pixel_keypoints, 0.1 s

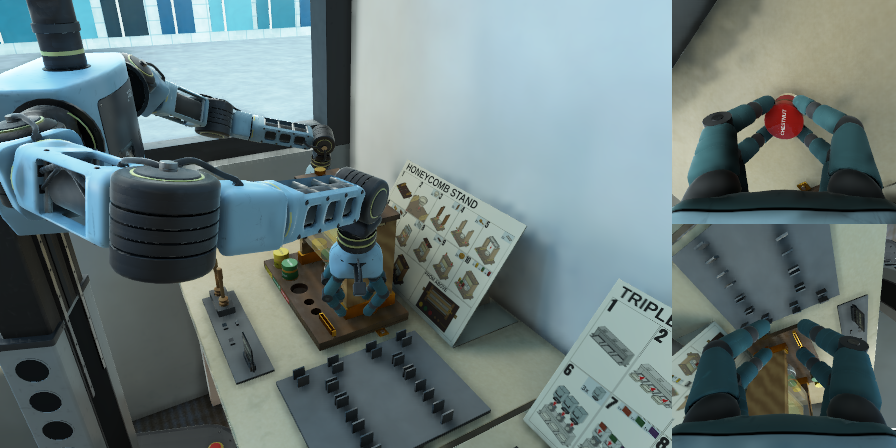R 31 132 797, 0 78 63, -100 2 -3, 27, tips 18 -22 131, 19 22 131, -19 22 131, -19 -22 132. L -60 -76 1481, -10 75 66, 96 24 -13, 17, tips 20 16 129, 19 -17 130, -19 -18 130, -19 20 130. Base. Camera 717, 0 -88 -48

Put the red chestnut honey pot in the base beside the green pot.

R518535500531613500503614500t500500500i500500500m500500500r500500500 L475400468476450470469448469t499490496i500519492m500519492r500477491 B500500500
